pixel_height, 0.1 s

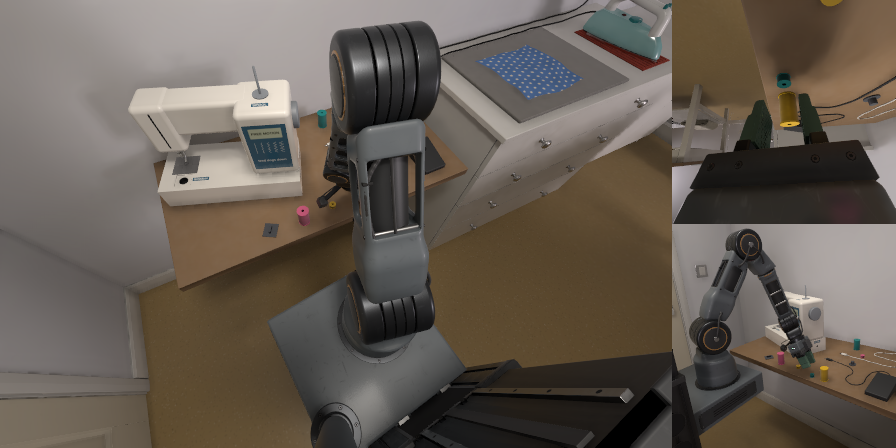R 79 642 484, 37 89 27, -60 1 80, 36. Base. Camera 705, 0 86 51, 100 0 0

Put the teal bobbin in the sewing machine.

R363192054501501500500 B500500500
